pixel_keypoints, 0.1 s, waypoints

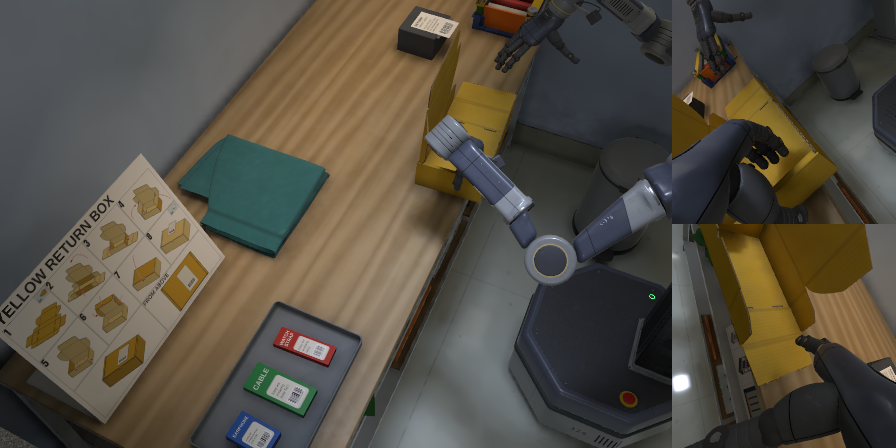R 512 -417 1710, 14 57 81, -95 31 -5, 96, tips 76 -29 97, 25 136 105, 5 144 109, -16 137 105, -31 110 99. L 292 -110 1509, 1 61 79, -54 67 -51, 58, tips 15 -11 124, 21 -84 126, 4 -83 125, -12 -83 121, -27 -82 111. Base. Camera 2008, -1 -61 -79

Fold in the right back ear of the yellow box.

R702200500t510503493i500500500m500505497r500500500l498504496 L634381512619450512632421510t500496500i500505500m500505500r500505500l499494498 B500500500
